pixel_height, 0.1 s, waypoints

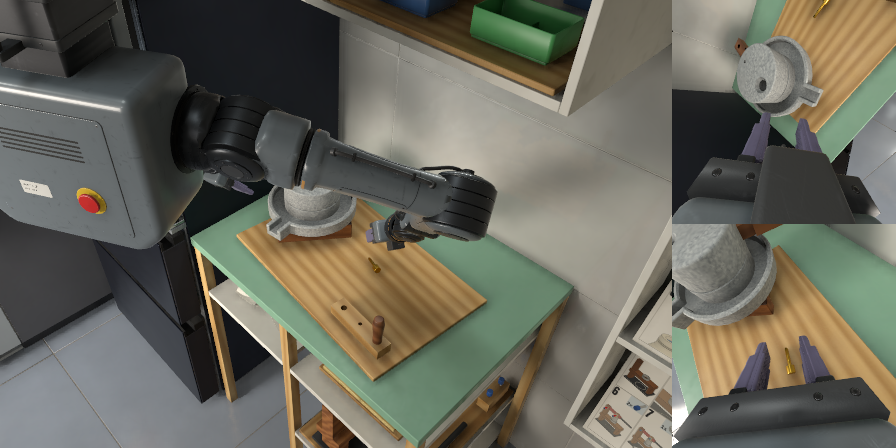R 116 1005 1063, -25 75 61, 96 9 28, 42. L -198 874 1109, 49 77 41, -37 60 -71, 38. Base. Camera 1125, 0 67 74, 100 -1 0

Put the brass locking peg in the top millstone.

R378244104503493494500 L250180251500499500500 B500500500
